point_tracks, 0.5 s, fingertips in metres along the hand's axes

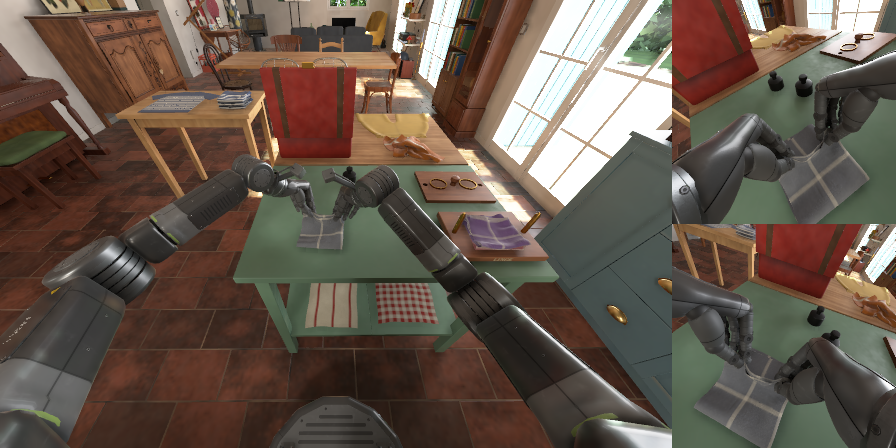R 1 -26 672, -38 66 64, 2 -69 72, 0, tips 14 39 125, 20 51 126, 4 50 126, -13 47 122, -28 48 109. L -75 -38 678, 35 75 56, -29 66 -70, 0, tips 15 -37 125, 22 -47 125, 5 -47 126, -13 -47 122, -28 -49 110. Base. Head 0 40. Camera 528, 0 -70 -71
0: (352.6, 183.0, 0.595)
1: (335.3, 216.4, 0.665)
2: (335.4, 212.0, 0.680)
3 thumb: (0.014, 0.039, 0.125)
4 index: (0.020, 0.051, 0.126)
5 middle: (0.004, 0.050, 0.126)
6 ring: (-0.013, 0.047, 0.122)
7 little: (-0.028, 0.048, 0.109)
10: (292.3, 176.1, 0.611)
11: (309.0, 212.6, 0.671)
12: (311.4, 208.5, 0.685)
13 thumb: (0.015, -0.037, 0.125)
14 index: (0.022, -0.047, 0.125)
15 middle: (0.005, -0.047, 0.126)
16 ring: (-0.013, -0.047, 0.122)
17 little: (-0.028, -0.049, 0.110)
base: (0.000, 0.000, 0.000)
head: (-0.001, 0.699)

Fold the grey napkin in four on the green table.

0: (353.1, 181.9, 0.658)
1: (336.5, 214.5, 0.716)
2: (336.8, 211.1, 0.732)
3 thumb: (0.017, 0.060, 0.117)
4 index: (0.020, 0.039, 0.121)
5 middle: (0.005, 0.042, 0.123)
10: (298.7, 175.9, 0.679)
11: (312.0, 211.3, 0.727)
12: (314.4, 208.2, 0.742)
13 thumb: (0.017, -0.058, 0.118)
14 index: (0.020, -0.038, 0.121)
15 middle: (0.005, -0.042, 0.123)
